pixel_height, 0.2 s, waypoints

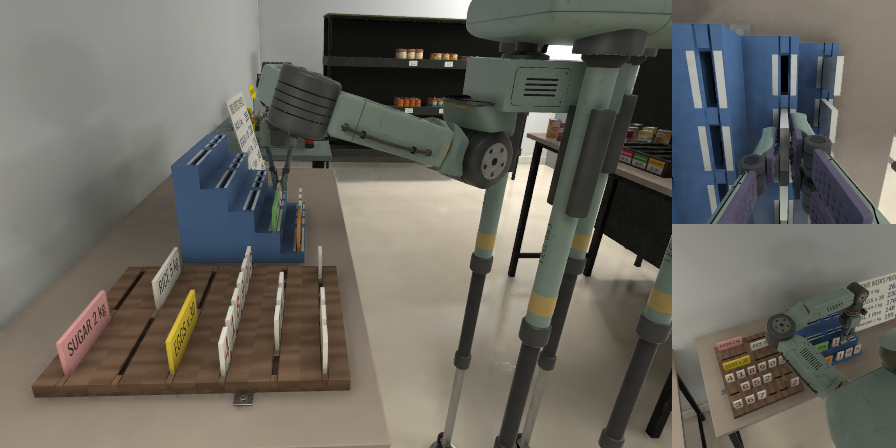R -131 312 1014, 0 100 0, 100 0 6, 10. Base. Camera 400, 1 38 92, 100 -3 0

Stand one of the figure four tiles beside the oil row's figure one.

R279181089500500500514
